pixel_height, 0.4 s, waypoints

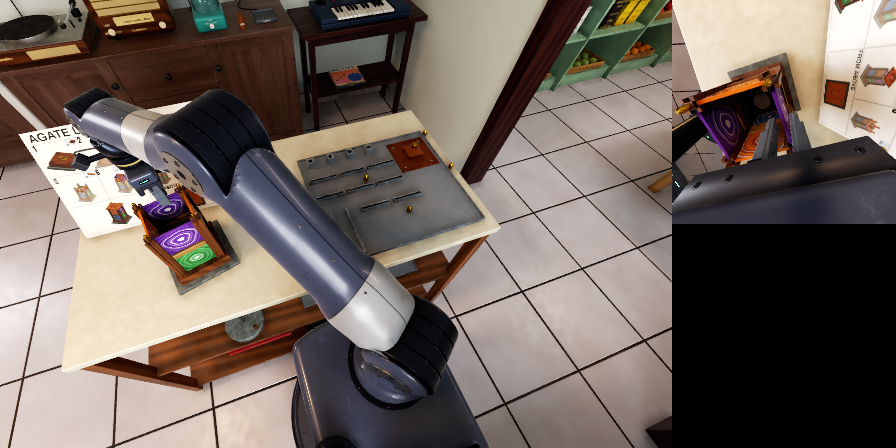R -403 546 431, 0 100 1, -55 0 83, 19. Base. Camera 757, 0 84 55, 100 0 0

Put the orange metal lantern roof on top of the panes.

R166168281499511502519 B500500500
